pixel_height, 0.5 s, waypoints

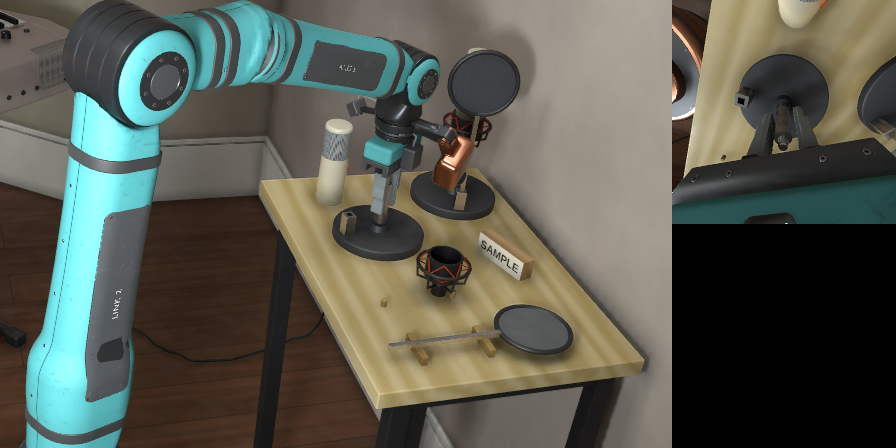R 187 879 1558, 0 100 0, 51 0 86, 27. Camera 944, 6 51 86, 99 -12 0

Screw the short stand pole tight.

R382201065500474500475
